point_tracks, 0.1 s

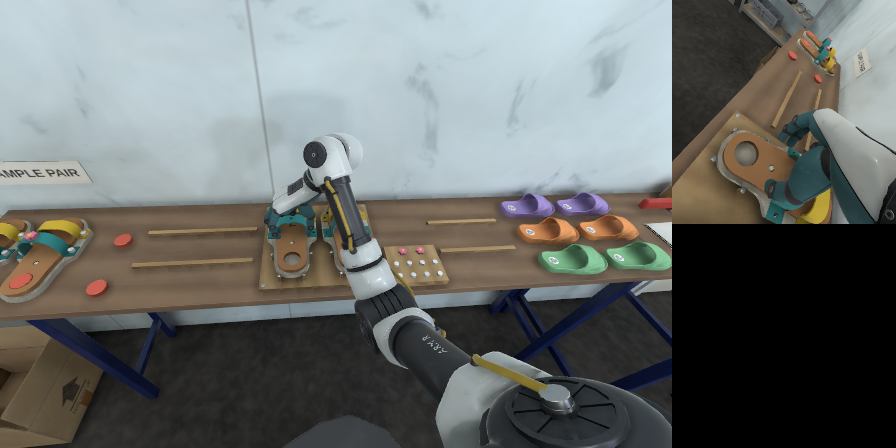R -101 16 663, -4 70 71, -99 5 -11, 54, tips 15 13 125, 24 82 126, 6 82 125, -10 40 65, -21 39 59. Base. Head -30 40. Camera 583, 5 -71 -71
0: (288.1, 189.9, 0.578)
1: (307.7, 229.0, 0.668)
2: (276.0, 230.7, 0.659)
3: (0.015, 0.013, 0.125)
4: (0.024, 0.082, 0.126)
5: (0.006, 0.082, 0.125)
6: (-0.010, 0.040, 0.065)
7: (-0.021, 0.039, 0.059)
base: (0.000, 0.000, 0.000)
head: (-0.518, 0.698)

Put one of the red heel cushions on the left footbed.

0: (287.8, 194.2, 0.585)
1: (306.4, 232.3, 0.675)
2: (276.5, 234.0, 0.667)
3: (0.015, 0.013, 0.124)
4: (0.024, 0.081, 0.126)
5: (0.006, 0.081, 0.125)
6: (-0.010, 0.040, 0.066)
7: (-0.021, 0.039, 0.060)
head: (-0.515, 0.699)
